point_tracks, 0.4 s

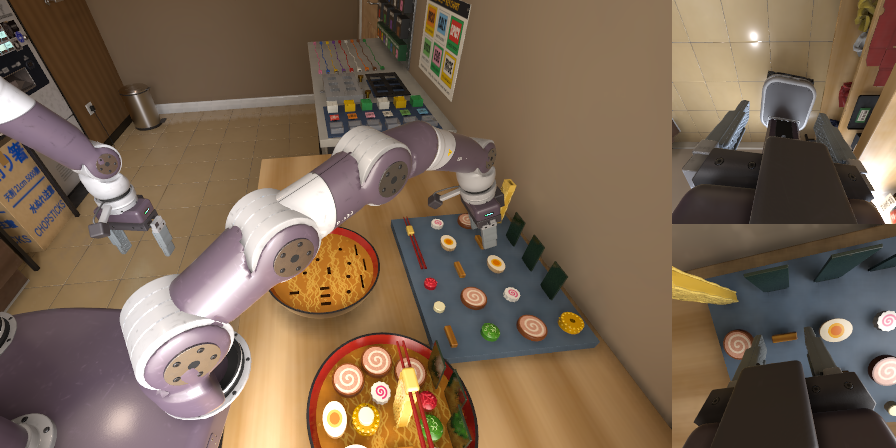R 341 20 762, 37 67 65, 10 66 -74, 56. L -424 52 735, 3 75 67, 100 4 -9, 94. Base. Camera 594, -3 -74 -67
0: (477.4, 194.3, 0.685)
1: (475.4, 220.9, 0.791)
2: (489.4, 243.3, 0.734)
10: (120.6, 204.3, 0.656)
11: (169.7, 247.5, 0.730)
12: (121.7, 245.1, 0.741)
base: (0.000, 0.000, 0.000)

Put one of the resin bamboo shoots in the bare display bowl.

0: (476.4, 196.5, 0.689)
1: (474.5, 222.7, 0.795)
2: (488.4, 245.1, 0.738)
10: (120.5, 204.4, 0.656)
11: (169.7, 247.5, 0.730)
12: (121.7, 245.2, 0.741)
